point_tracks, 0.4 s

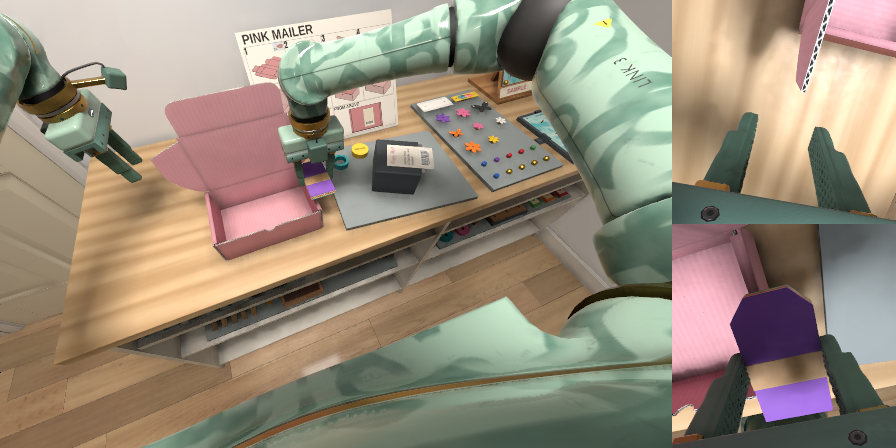R -44 -105 547, 0 55 84, 94 -29 18, 53. L -386 -109 478, 13 50 86, 37 78 -51, 40. Base. Camera 523, 0 -54 -84
0: (309.7, 126.7, 0.446)
1: (298.3, 179.0, 0.540)
2: (330.5, 170.4, 0.553)
10: (65.3, 109.5, 0.376)
11: (130.7, 176.3, 0.463)
12: (131.9, 155.5, 0.494)
base: (0.000, 0.000, 0.000)

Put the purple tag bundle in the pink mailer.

0: (244.8, 139.1, 0.434)
1: (246.7, 190.1, 0.528)
2: (276.9, 181.4, 0.541)
10: (65.2, 109.6, 0.376)
11: (130.8, 176.4, 0.463)
12: (131.9, 155.5, 0.494)
